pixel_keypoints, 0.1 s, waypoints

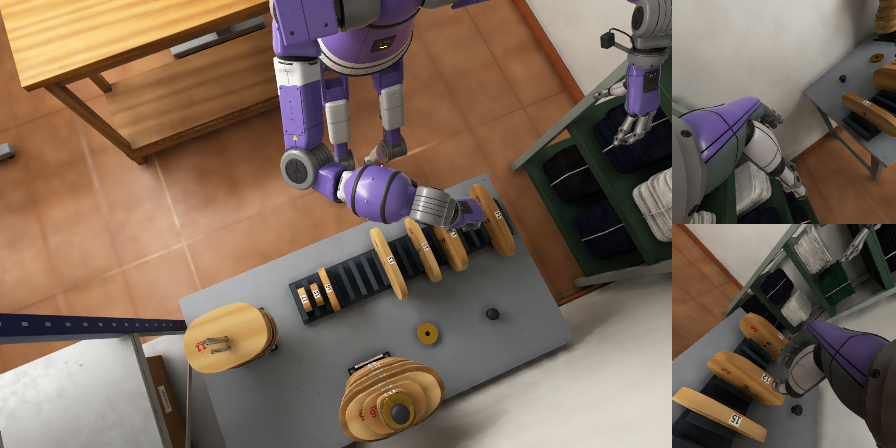R 294 3 1026, 9 46 88, 92 -38 10, 25, tips 15 27 124, 24 67 125, 6 67 125, -10 41 66. L 611 -237 945, 0 23 97, -28 -93 23, 96, tips 15 12 123, 21 -106 124, 4 -106 125, -13 -107 122. Base. Camera 1187, 0 -23 -97

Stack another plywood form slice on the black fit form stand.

R628463502613505502627496501t500500500i500500500m500500500r500500500 L808297499760307499781375499 B500500500
